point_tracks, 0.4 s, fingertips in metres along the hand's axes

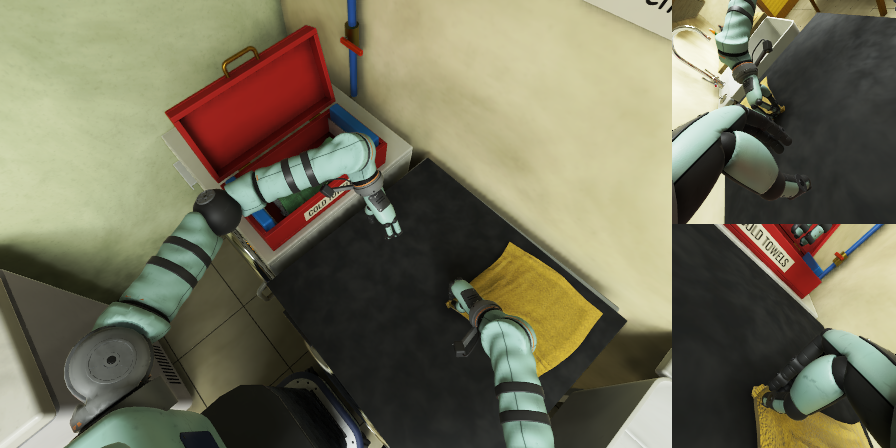R 273 170 811, 2 27 96, -28 -92 27, 0, tips 12 23 104, 15 35 103, 3 37 104. L 101 8 788, 7 43 90, -68 -64 36, 38, tips 12 -14 104, 18 -65 105, 3 -65 105. Base. Camera 1693, -7 -43 -90
0: (468.7, 290.6, 0.696)
1: (452.1, 299.1, 0.808)
2: (448.9, 290.6, 0.814)
3 thumb: (0.012, 0.023, 0.104)
4 index: (0.015, 0.035, 0.103)
5 middle: (0.003, 0.037, 0.104)
10: (381.9, 200.7, 0.680)
11: (370.0, 218.5, 0.798)
12: (388.4, 234.5, 0.778)
13 thumb: (0.012, -0.014, 0.104)
14 index: (0.018, -0.065, 0.105)
15 middle: (0.003, -0.065, 0.105)
base: (0.000, 0.000, 0.000)

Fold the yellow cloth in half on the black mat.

0: (440.1, 290.7, 0.695)
1: (427.1, 299.8, 0.807)
2: (423.5, 291.8, 0.812)
3 thumb: (0.014, 0.037, 0.100)
4 index: (0.016, 0.030, 0.101)
5 middle: (0.004, 0.034, 0.103)
10: (381.4, 200.7, 0.680)
11: (369.7, 218.5, 0.798)
12: (388.0, 234.5, 0.777)
13 thumb: (0.013, -0.014, 0.104)
